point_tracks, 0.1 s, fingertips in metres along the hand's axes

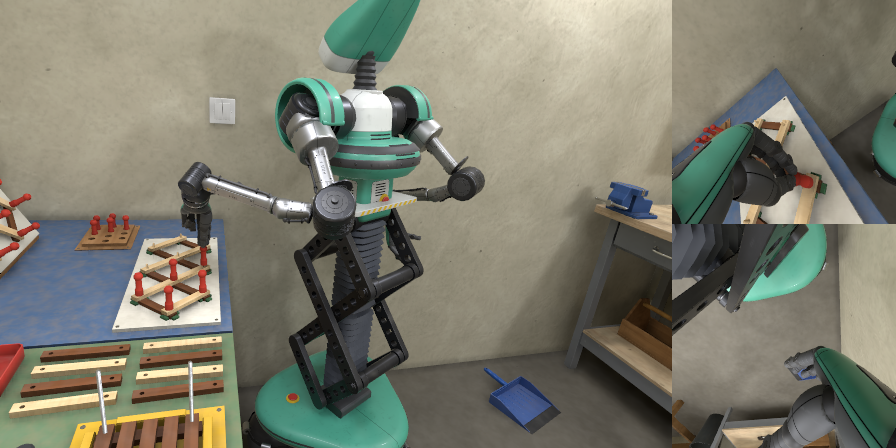R 270 95 1517, 77 51 -39, -27 80 54, 96, tips 15 -12 123, 21 106 124, 4 106 125, -13 107 122, -28 104 102. L -354 46 1135, -9 94 32, 26 33 -91, 0, tips 15 -40 124, 24 -51 125, 6 -48 124, -10 -40 66, -21 -39 60. Base. Camera 557, 9 -94 -34
0: (383.5, 232.0, 1.563)
1: (416.8, 236.8, 1.486)
2: (405.0, 261.8, 1.548)
3 thumb: (0.015, -0.012, 0.123)
4 index: (0.021, 0.106, 0.124)
5 middle: (0.004, 0.106, 0.125)
6 ring: (-0.013, 0.107, 0.122)
7 little: (-0.028, 0.104, 0.102)
10: (202.1, 197.0, 1.098)
11: (202.3, 241.8, 1.126)
12: (202.5, 239.1, 1.144)
13 thumb: (0.015, -0.040, 0.124)
14 index: (0.024, -0.051, 0.125)
15 middle: (0.006, -0.048, 0.124)
16 ring: (-0.010, -0.040, 0.066)
17 little: (-0.021, -0.039, 0.060)
base: (0.000, 0.000, 0.000)

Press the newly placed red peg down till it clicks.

0: (383.5, 232.0, 1.563)
1: (416.7, 236.9, 1.486)
2: (405.0, 261.8, 1.548)
10: (202.1, 200.8, 1.101)
11: (202.4, 245.4, 1.130)
12: (202.5, 242.6, 1.148)
13 thumb: (0.015, -0.048, 0.122)
14 index: (0.023, -0.047, 0.123)
15 middle: (0.006, -0.047, 0.123)
16 ring: (-0.010, -0.040, 0.063)
17 little: (-0.021, -0.039, 0.057)
